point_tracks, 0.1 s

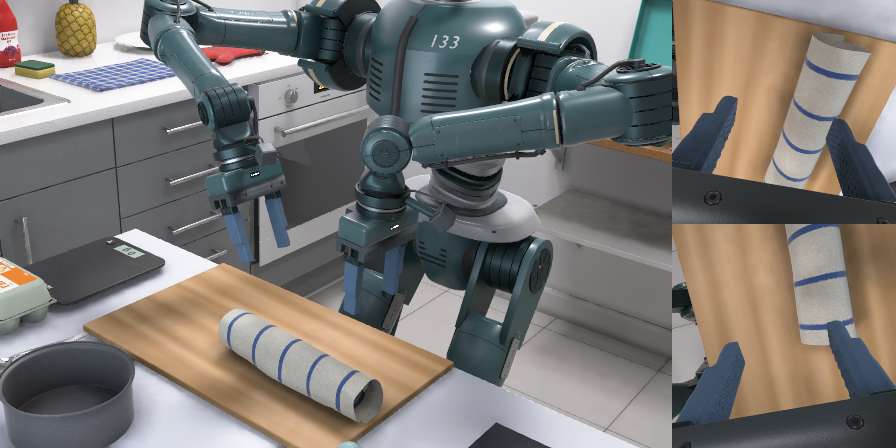R -105 33 1253, 26 96 14, -66 28 -70, 65. L 47 92 1132, -8 90 42, -66 27 -70, 69. Base. Camera 692, 3 -92 -40
0: (240.7, 166.4, 1.237)
1: (283.4, 237.3, 1.282)
2: (241.7, 254.4, 1.224)
10: (379.5, 209.9, 1.082)
11: (348.8, 304.1, 1.101)
12: (391.4, 281.8, 1.163)
base: (0.000, 0.000, 0.000)

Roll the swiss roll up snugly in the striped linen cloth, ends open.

0: (242.6, 157.7, 1.244)
1: (291.3, 225.6, 1.299)
2: (237.5, 247.9, 1.223)
10: (385.8, 200.8, 1.084)
11: (350.1, 297.6, 1.096)
12: (401.9, 270.7, 1.174)
